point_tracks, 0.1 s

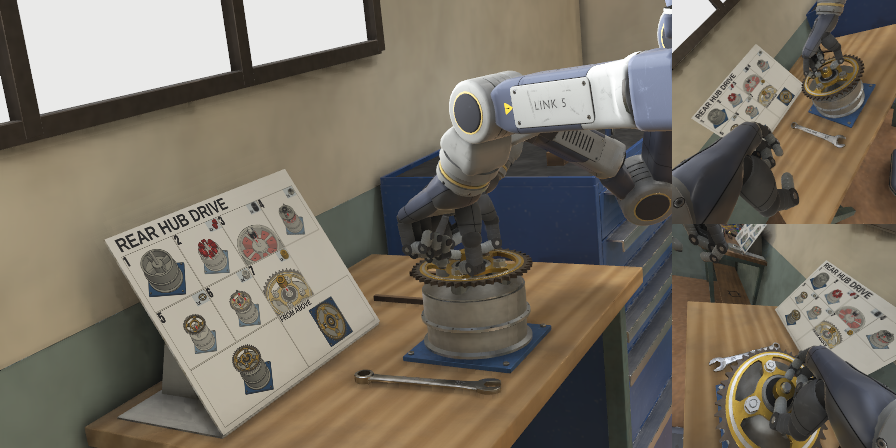R 197 53 1384, 17 98 2, -97 17 -19, 15, tips 17 26 107, 17 66 108, 6 45 63, -10 43 56, -22 42 50. L 138 60 1110, 13 96 24, 53 14 -84, 15, tips 18 -26 106, 17 -68 108, 6 -43 74, -10 -40 66, -21 -39 60. Base. Camera 544, -12 -96 -24
0: (455.0, 178.8, 1.382)
1: (479.8, 256.8, 1.387)
2: (457.7, 261.0, 1.381)
3: (0.017, 0.026, 0.107)
4: (0.017, 0.066, 0.108)
5: (0.006, 0.045, 0.063)
6: (-0.010, 0.043, 0.056)
7: (-0.022, 0.042, 0.050)
10: (441.8, 174.9, 1.081)
11: (461.2, 276.4, 1.096)
12: (442.5, 271.0, 1.125)
13: (0.018, -0.026, 0.106)
14: (0.017, -0.068, 0.108)
15: (0.006, -0.043, 0.074)
16: (-0.010, -0.040, 0.066)
17: (-0.021, -0.039, 0.060)
base: (0.000, 0.000, 0.000)

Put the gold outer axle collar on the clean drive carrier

0: (455.0, 180.6, 1.383)
1: (475.2, 259.5, 1.387)
2: (462.5, 261.9, 1.383)
3: (0.017, 0.031, 0.104)
4: (0.018, 0.059, 0.105)
5: (0.006, 0.044, 0.063)
6: (-0.010, 0.043, 0.055)
7: (-0.021, 0.042, 0.050)
10: (441.8, 174.8, 1.081)
11: (461.3, 276.4, 1.096)
12: (442.5, 271.0, 1.125)
14: (0.017, -0.068, 0.107)
